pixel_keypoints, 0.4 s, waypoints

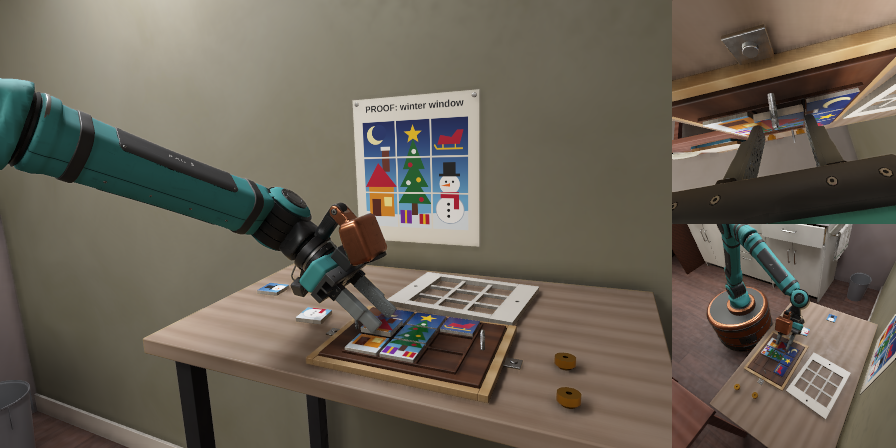R 66 138 726, 71 66 -25, 48 -20 85, 47. Camera 326, -6 -98 -20

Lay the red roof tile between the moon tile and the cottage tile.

R487558501534649505550627498
